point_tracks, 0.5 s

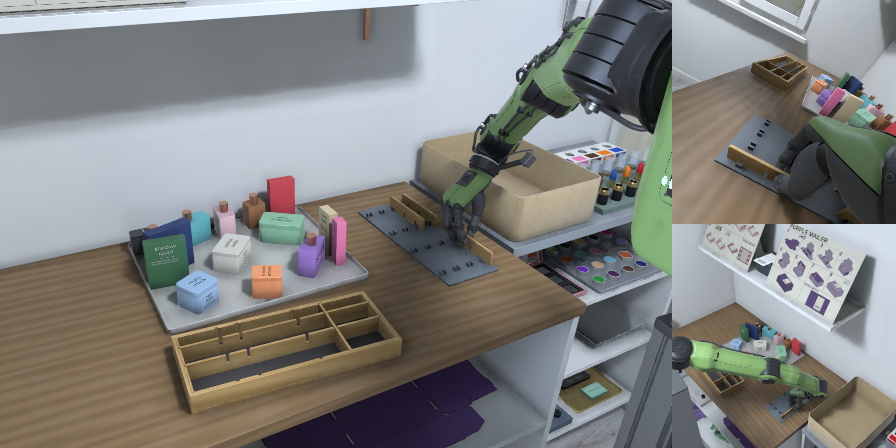R 269 27 1274, 6 94 34, -88 22 -43, 0, tips 15 39 124, 21 54 125, 4 54 125, -10 40 66. Base. Camera 662, 2 -88 -48
0: (464.8, 180.3, 1.233)
1: (468.2, 234.8, 1.279)
2: (460.5, 237.0, 1.270)
3: (0.015, 0.039, 0.124)
4: (0.021, 0.054, 0.125)
5: (0.004, 0.054, 0.125)
6: (-0.010, 0.040, 0.066)
base: (0.000, 0.000, 0.000)

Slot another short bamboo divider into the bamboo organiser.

0: (468.2, 155.7, 1.207)
1: (471.4, 212.1, 1.253)
2: (463.7, 214.2, 1.244)
3: (0.015, 0.045, 0.122)
4: (0.021, 0.052, 0.125)
5: (0.005, 0.049, 0.122)
